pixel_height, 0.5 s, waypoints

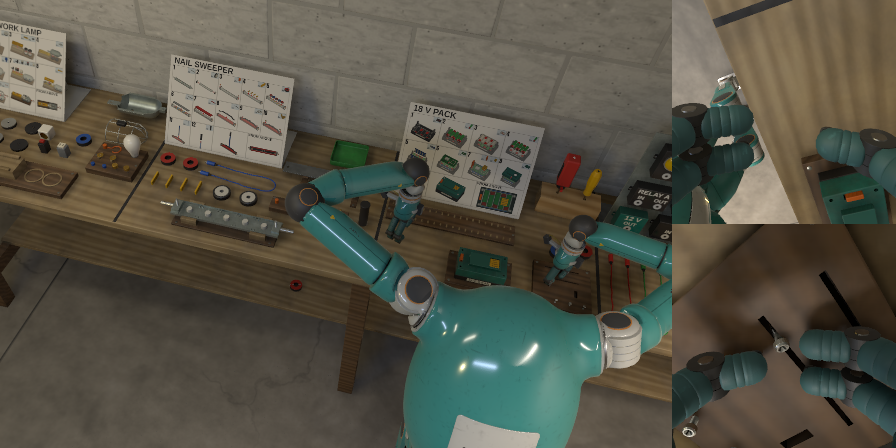R 736 1465 1067, -1 100 0, 73 0 68, 17, tips 0 -18 129, 12 16 131, -12 16 131. L 263 1313 1098, 0 100 0, 56 0 83, 33, tips 0 26 129, 12 -24 131, -12 -24 131. Base. Camera 1485, 5 76 65, 100 -6 0

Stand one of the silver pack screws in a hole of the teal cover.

R552278017500499500492t500506500i500495500m500496500 L401231173500500500501t500500500i500500500m500500500 B500500500
